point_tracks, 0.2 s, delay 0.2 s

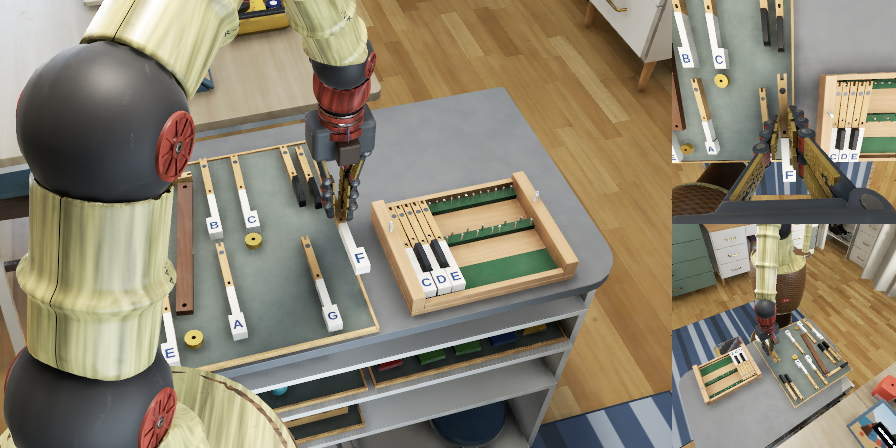R 3 -30 1241, -2 67 75, 96 -20 20, 11. Base. Camera 1754, 1 -66 -75
0: (338.7, 146.4, 1.151)
1: (327.0, 205.4, 1.238)
2: (346.5, 201.6, 1.244)
base: (0.000, 0.000, 0.000)

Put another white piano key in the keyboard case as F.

0: (416.4, 139.0, 1.164)
1: (403.7, 197.1, 1.252)
2: (415.8, 194.7, 1.255)
